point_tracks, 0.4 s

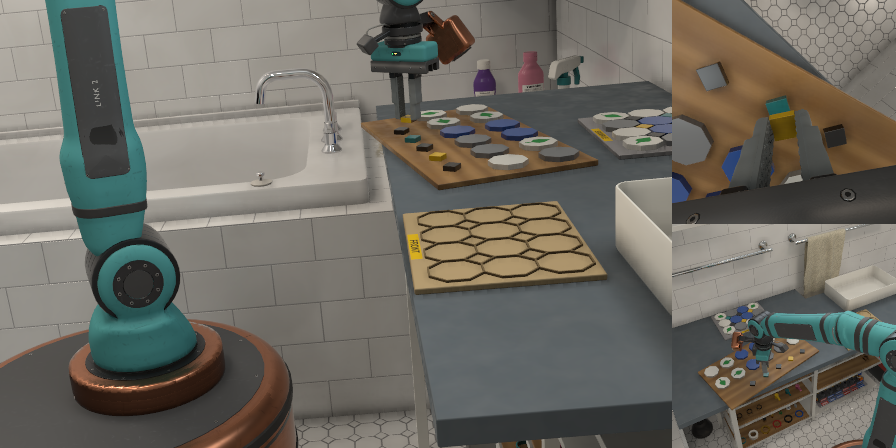R 126 -196 1656, 9 94 33, -81 -12 57, 20. Camera 415, -9 -94 -32
0: (402.2, 42.4, 1.616)
1: (416.7, 111.7, 1.644)
2: (397.1, 110.4, 1.667)

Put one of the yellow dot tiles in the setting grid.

0: (412.3, 50.6, 1.505)
1: (422.5, 124.5, 1.537)
2: (412.0, 123.7, 1.549)
